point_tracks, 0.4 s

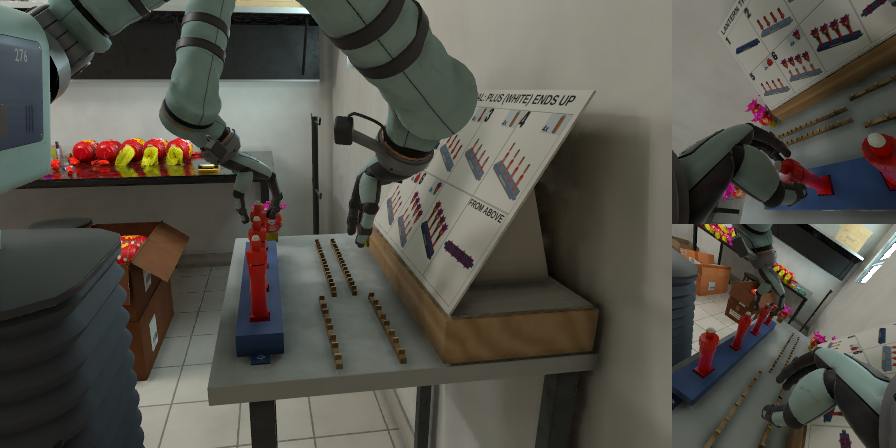R 29 11 596, -23 94 24, -11 -27 96, 30, tips 13 18 105, 18 60 105, 4 61 105. L -131 -16 792, 0 96 28, -78 18 -60, 36, tips 13 -15 104, 18 -64 105, 3 -64 105. Base. Camera 1107, 0 -96 -28
0: (382.4, 138.0, 0.567)
1: (361.1, 237.3, 0.572)
2: (355.0, 225.8, 0.620)
3: (0.013, 0.018, 0.105)
4: (0.018, 0.060, 0.105)
5: (0.004, 0.061, 0.105)
10: (253.7, 141.8, 0.759)
11: (242.6, 216.5, 0.775)
12: (271.7, 211.0, 0.809)
13: (0.013, -0.015, 0.104)
14: (0.018, -0.064, 0.105)
15: (0.003, -0.064, 0.105)
base: (0.000, 0.000, 0.000)

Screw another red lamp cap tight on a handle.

0: (382.8, 138.3, 0.567)
1: (361.5, 237.7, 0.571)
2: (355.3, 226.2, 0.620)
3: (0.013, 0.017, 0.105)
5: (0.004, 0.060, 0.105)
10: (254.2, 141.5, 0.760)
11: (253.6, 217.7, 0.766)
12: (262.7, 209.2, 0.820)
15: (0.003, -0.063, 0.105)
